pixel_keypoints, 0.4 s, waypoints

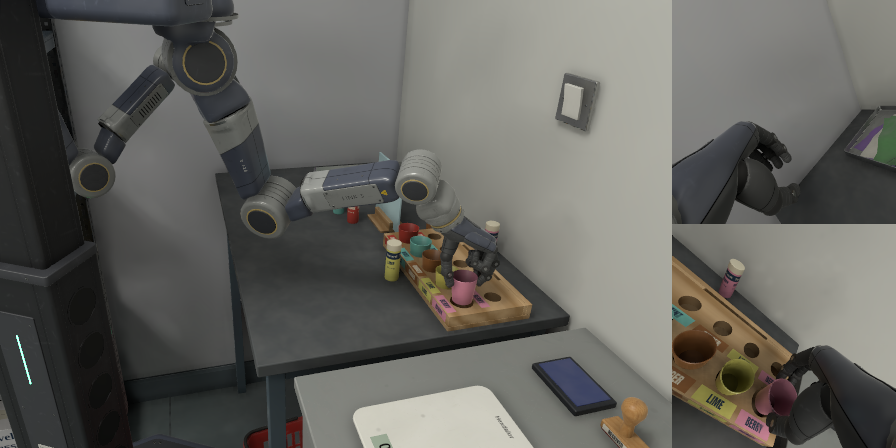R 235 99 972, -1 92 39, 96 -10 26, 38, tips 15 19 124, 24 72 125, 6 72 125, -10 42 56, -22 42 51. L -258 -302 1380, 29 66 70, -22 75 -62, 28, tips 15 -25 125, 21 -68 126, 4 -68 125, -12 -69 121, -27 -71 109. Base. Camera 1451, 3 -90 -44

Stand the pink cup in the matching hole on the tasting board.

R633498506615589508637584504t501510498i499495499m500495499r500500500l501499501 L380265500396334498403315502t499501500i500500500m500500500r500500500l500500500 B500500500
